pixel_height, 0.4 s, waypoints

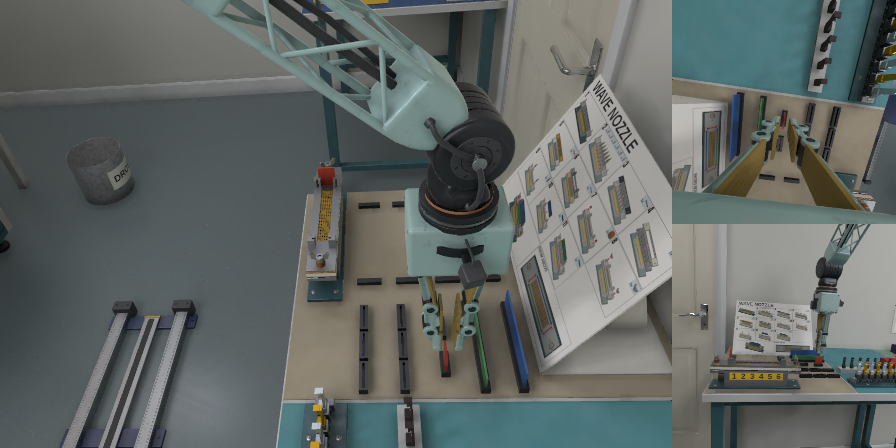R 102 678 498, 0 100 0, -100 0 4, 16. Camera 766, -6 67 74, 100 9 0

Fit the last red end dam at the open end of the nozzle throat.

R445343057500500499500
